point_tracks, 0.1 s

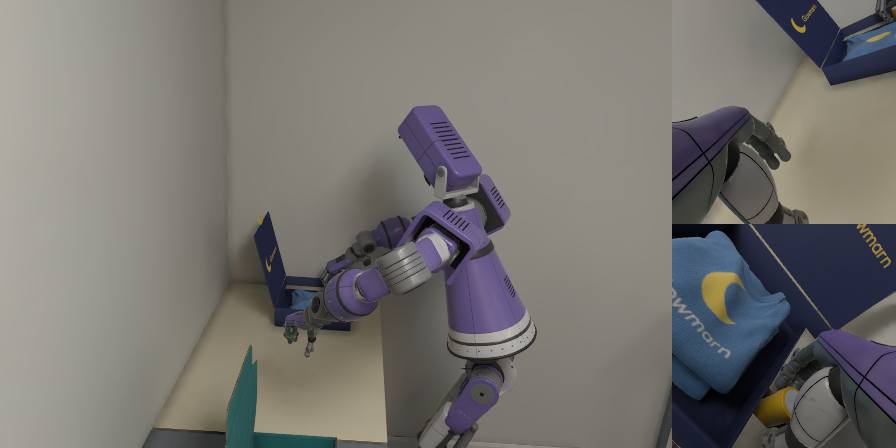R -4 240 2254, -7 85 52, -99 -3 -10, 42, tips 15 18 124, 24 76 125, 7 75 126, -10 40 66. L -99 334 1610, -14 90 42, 62 41 -67, 54, tips 15 -12 124, 23 -81 125, 6 -81 125, -10 -41 66. Base. Camera 1008, 4 -95 -32
0: (336.2, 259.5, 2.192)
1: (341.9, 285.2, 2.257)
2: (325.9, 284.9, 2.251)
3: (0.015, 0.018, 0.124)
4: (0.024, 0.076, 0.125)
5: (0.007, 0.075, 0.126)
6: (-0.010, 0.040, 0.066)
10: (303.9, 307.9, 1.559)
11: (306.8, 351.7, 1.586)
12: (291.3, 337.0, 1.635)
13: (0.015, -0.012, 0.124)
14: (0.023, -0.081, 0.125)
15: (0.006, -0.081, 0.125)
16: (-0.010, -0.041, 0.066)
base: (0.000, 0.000, 0.000)

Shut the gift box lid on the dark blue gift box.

0: (336.2, 259.0, 2.192)
1: (342.0, 284.7, 2.257)
2: (325.8, 284.4, 2.251)
5: (0.007, 0.076, 0.125)
10: (303.9, 307.9, 1.559)
11: (306.9, 351.7, 1.586)
12: (291.3, 337.0, 1.635)
13: (0.015, -0.013, 0.124)
15: (0.006, -0.080, 0.125)
16: (-0.010, -0.041, 0.065)
